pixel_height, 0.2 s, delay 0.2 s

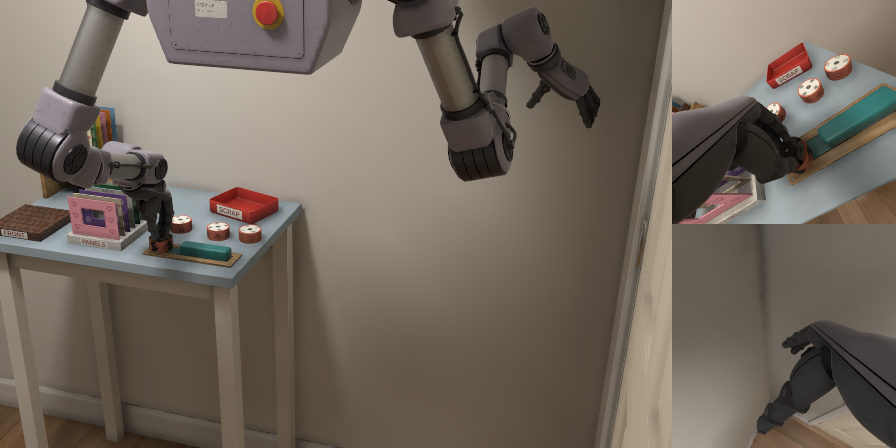R 464 475 1684, -1 87 48, 98 10 -17, 96, tips 15 -12 123, 26 105 124, 5 106 125, -16 106 122, -40 102 103. L -385 768 1704, 0 100 -1, -29 -1 -96, 18, tips 14 -30 124, 22 -64 125, 5 -62 125, -12 -43 56, -28 -40 50. Base. Camera 816, 0 40 92, 100 -1 0

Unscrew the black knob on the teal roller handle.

R559107341 L160230049501405502485t503484495i499509497m500506498r500500500l500500500 B500500500
